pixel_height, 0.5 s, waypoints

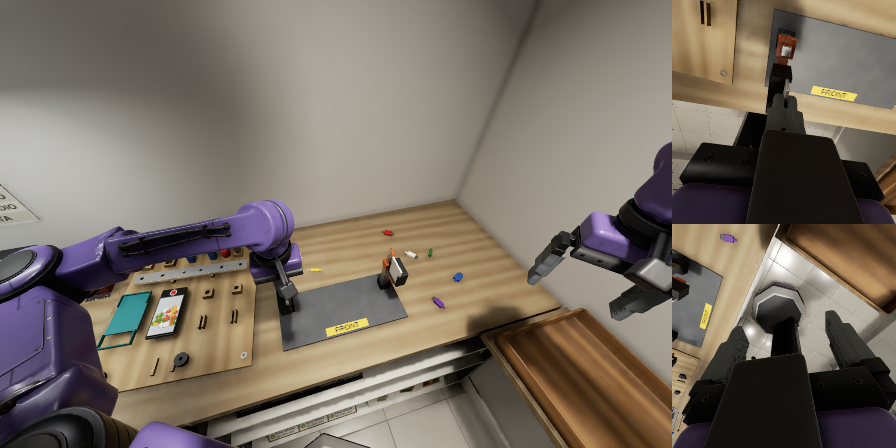R 363 325 197, 0 100 0, 84 0 -55, 94. L -118 483 299, -1 100 4, 96 -1 27, 3. Base. Camera 683, 0 69 73, 100 0 0

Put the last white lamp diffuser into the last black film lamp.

R574289357 L284289187500500500497 B500500500
